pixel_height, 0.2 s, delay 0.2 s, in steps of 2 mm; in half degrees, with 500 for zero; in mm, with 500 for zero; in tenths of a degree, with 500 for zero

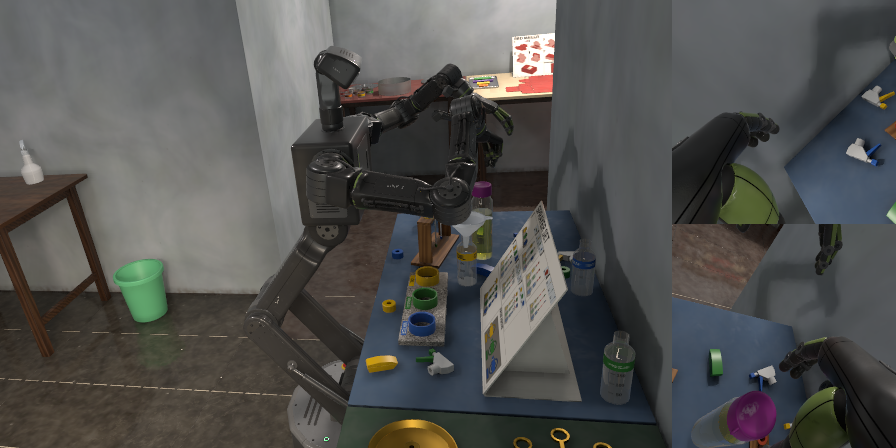R 357 557 1519, 1 100 -1, 68 0 73, 80, tips 15 -1 124, 24 94 125, 7 95 125, -10 41 66, -21 39 60. L 426 526 1733, 9 99 -5, -91 10 41, 96, tips 15 21 118, 21 -115 119, 4 -115 120, -13 -116 116, -28 -111 97. Base. Camera 1642, -5 41 91, 99 11 0

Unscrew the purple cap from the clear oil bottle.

R481173534500500500500t500500500i500500500m500500500r500500500l500500500 L487134558t500500500i500499499m500500500r500500500l500498498 B500500500
